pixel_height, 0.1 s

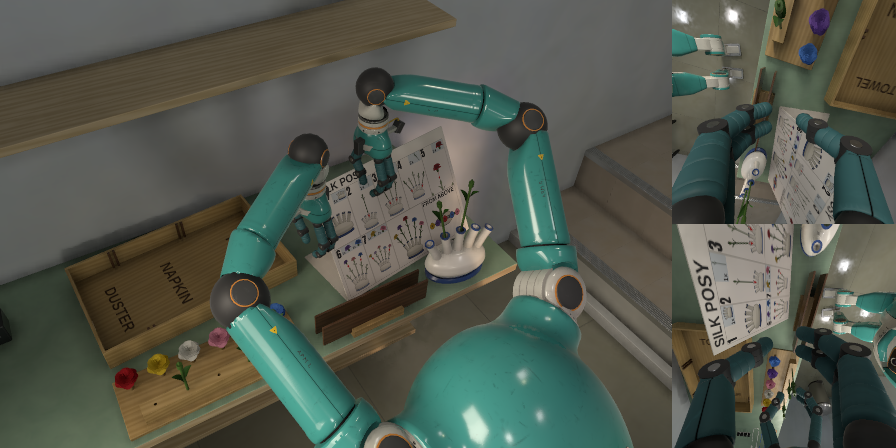R 65 820 964, -1 100 0, 67 0 -74, 25, tips 0 -21 146, 12 21 146, -12 20 147. L -56 881 846, 0 100 1, -69 -1 73, 26, tips 0 22 145, 12 -21 147, -12 -21 146. Base. Camera 1159, -1 70 72, 100 1 0

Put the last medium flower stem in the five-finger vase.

R353200320500504500498t500503499i500499500m500498500 L293257265500503500494t500498500i500503500m500502500 B500500500
